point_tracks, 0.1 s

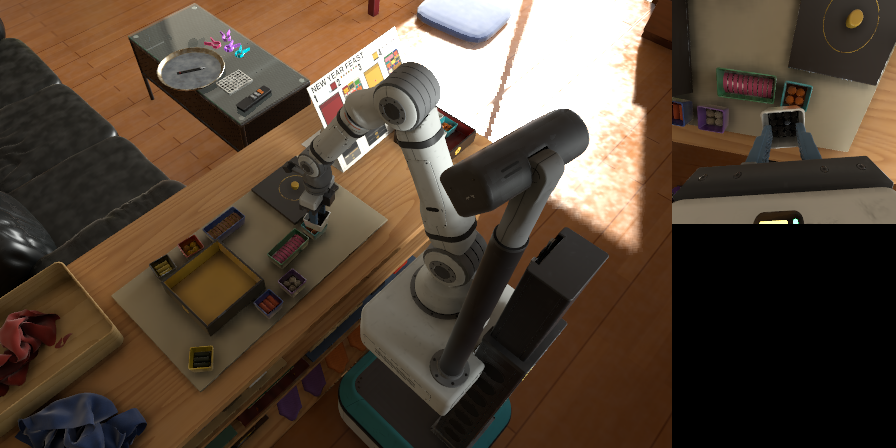R -50 -25 1460, -1 59 81, 45 -72 53, 34. Base. Camera 1308, 0 -59 -81
0: (316.1, 185.6, 1.363)
1: (312.1, 220.8, 1.446)
2: (321.3, 206.9, 1.474)
base: (0.000, 0.000, 0.000)

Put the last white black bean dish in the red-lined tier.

0: (332.8, 174.1, 1.386)
1: (327.7, 209.8, 1.468)
2: (337.8, 195.5, 1.498)
